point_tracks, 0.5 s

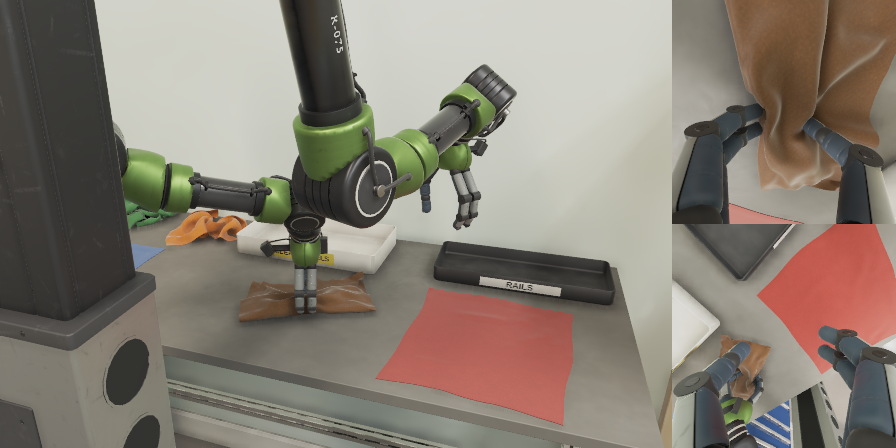R 201 -22 1039, 0 93 37, 56 31 -77, 75, tips 0 -47 146, 12 46 147, -12 45 147. L -58 149 1108, 0 93 37, -2 -37 93, 41, tips 0 29 144, 12 -30 146, -12 -29 146. Base. Camera 566, 0 -93 -37
0: (448.1, 148.0, 0.994)
1: (425.6, 204.0, 1.075)
2: (462.0, 219.0, 1.002)
3: (0.000, -0.047, 0.146)
4: (0.012, 0.046, 0.147)
5: (-0.012, 0.045, 0.147)
10: (304.6, 242.7, 1.064)
11: (306.2, 290.6, 1.137)
12: (305.3, 306.0, 1.080)
13: (0.000, 0.029, 0.144)
14: (0.012, -0.030, 0.146)
15: (-0.012, -0.029, 0.146)
base: (0.000, 0.000, 0.000)

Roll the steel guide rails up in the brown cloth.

0: (448.2, 148.1, 0.994)
1: (425.0, 203.7, 1.077)
2: (463.0, 219.5, 1.000)
3: (0.000, -0.049, 0.146)
4: (0.012, 0.048, 0.147)
5: (-0.012, 0.048, 0.147)
10: (304.9, 242.9, 1.064)
11: (306.7, 289.4, 1.143)
12: (305.2, 307.9, 1.074)
13: (0.000, 0.036, 0.145)
14: (0.012, -0.035, 0.146)
15: (-0.012, -0.035, 0.146)
